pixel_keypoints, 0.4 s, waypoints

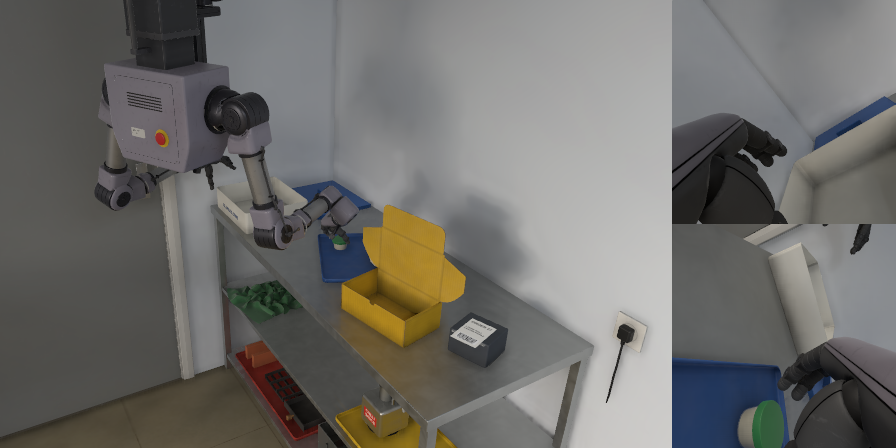R 7 43 2140, 32 58 75, -71 -38 59, 75, tips 15 2 124, 25 92 126, 5 92 125, -11 40 66, -27 38 59. L -445 -184 2345, 32 63 70, -60 71 -37, 96, tips 15 12 123, 26 -105 124, 5 -106 125, -16 -106 122, -40 -102 103. Base. Camera 1876, 2 -90 -43

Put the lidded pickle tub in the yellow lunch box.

R493491525513528523493511525t500500500i500500500m500500500r500500500l500500500 L371394500376442501396412500 B500500500
